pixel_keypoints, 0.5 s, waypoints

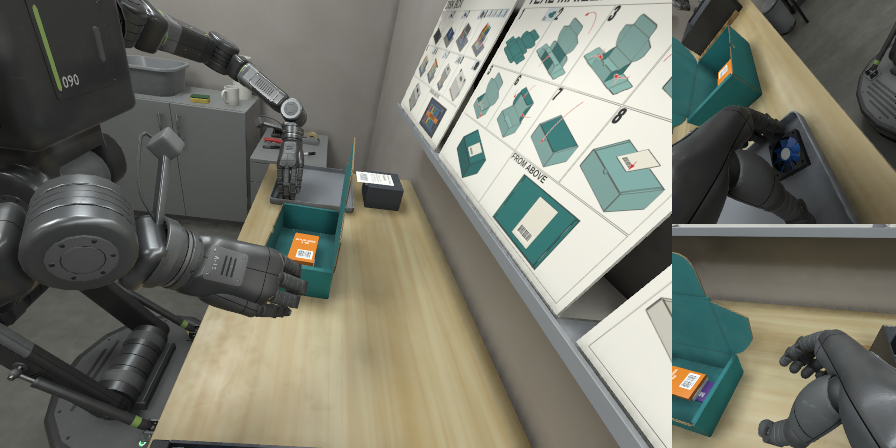R -100 71 436, -4 32 95, 99 17 -1, 65, tips 15 7 124, 21 87 125, 4 87 125, -13 87 122, -27 89 109. L -152 -112 965, -5 84 54, 2 -54 84, 96, tips 15 9 124, 21 -103 125, 4 -103 126, -12 -104 121, -28 -101 104. Base. Camera 1303, 13 -83 -55

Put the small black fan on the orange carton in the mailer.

R406546500395567500459583500t500500500i500500500m500500500r500500500l500500500 L448392506452436505447461506t500500501m500501500r500499500l500499499 B500500500
